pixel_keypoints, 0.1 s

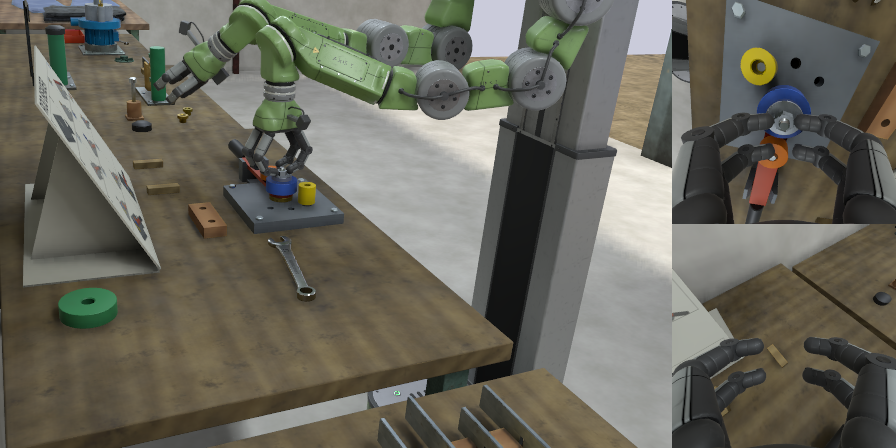R -357 -280 1517, -76 50 41, 24 -37 90, 39, tips 19 -27 130, 18 28 130, -18 27 130, -18 -28 130. L -116 -100 1392, -6 92 40, -79 20 -58, 19, tips 18 17 130, 18 -18 131, -18 -17 131, -18 17 131. Base. Camera 1424, 7 -92 -39

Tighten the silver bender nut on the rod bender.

R372254500327308500340299500i500500500m500501500r500500500 L441336499433427499446423499t500500500i500500500m500500500r500500500 B500500500
